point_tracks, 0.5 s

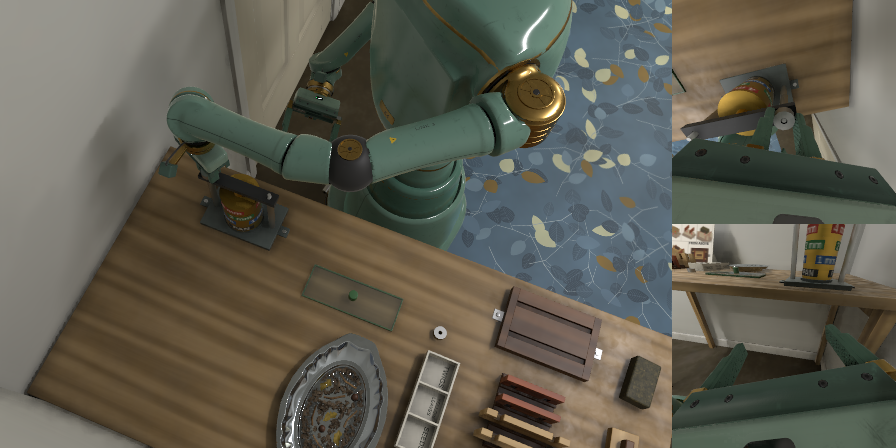R -71 -208 1513, -21 94 -27, -93 -27 -23, 110. L -260 -108 1234, -6 39 92, -67 -70 25, 27. Base. Camera 2083, 6 -39 -92
0: (317.1, 96.4, 1.546)
1: (331.0, 147.0, 1.528)
2: (281.6, 131.0, 1.498)
10: (198.0, 139.4, 1.124)
11: (199.5, 161.9, 1.240)
12: (213.9, 177.6, 1.228)
base: (0.000, 0.000, 0.000)

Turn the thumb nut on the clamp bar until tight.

0: (317.0, 96.3, 1.545)
1: (331.1, 147.0, 1.528)
2: (281.6, 131.0, 1.498)
10: (198.3, 139.2, 1.125)
11: (210.5, 162.3, 1.242)
12: (202.3, 177.2, 1.228)
